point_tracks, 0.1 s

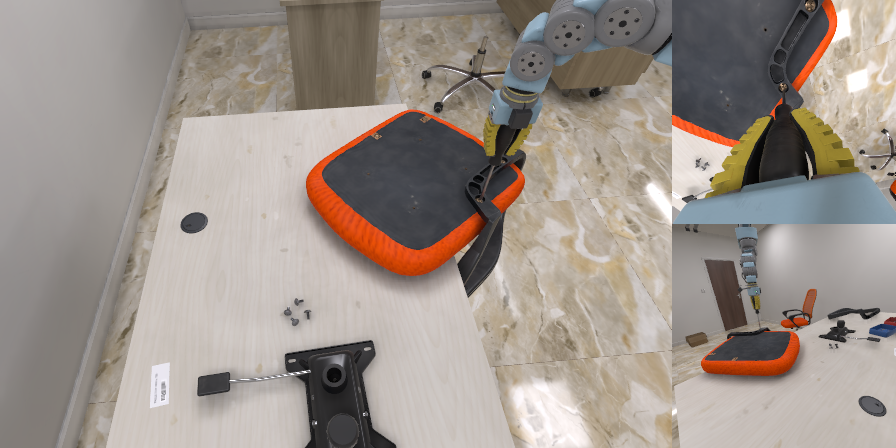R 347 -156 890, 2 62 78, 100 -2 -2, 17. Base. Camera 854, -2 -63 -78
0: (515.3, 101.7, 0.796)
1: (488.9, 149.8, 0.890)
2: (506.5, 149.5, 0.889)
base: (0.000, 0.000, 0.000)

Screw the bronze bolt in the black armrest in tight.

0: (514.8, 102.0, 0.799)
1: (491.0, 149.4, 0.893)
2: (502.6, 149.9, 0.892)
